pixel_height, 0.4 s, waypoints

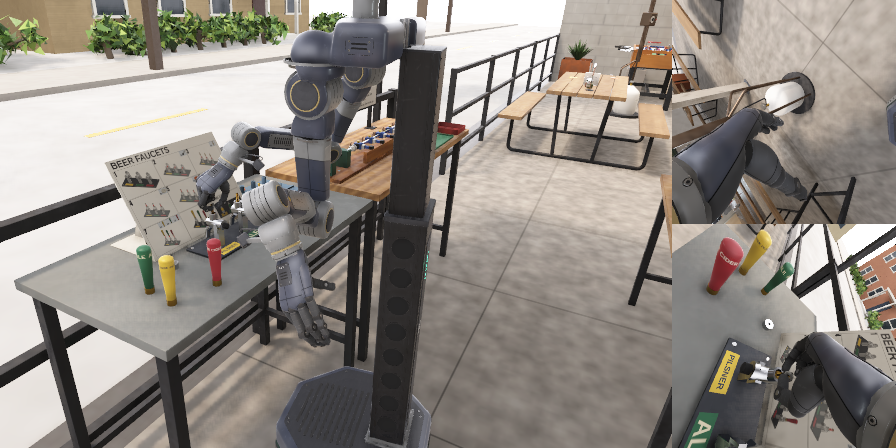R -343 565 1306, -13 98 16, -70 2 -71, 0, tips 17 35 105, 19 55 107, 6 44 64, -10 42 58, -22 41 52. L -11 544 777, 68 69 24, 21 -50 84, 96, tips 15 12 123, 21 -106 124, 4 -106 125, -13 -107 122, -28 -104 102. Base. Camera 682, 1 42 91, 100 -3 0

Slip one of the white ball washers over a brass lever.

R212212107t500502499i500498499m500500501r500500500l501499501 L322312138500500500500
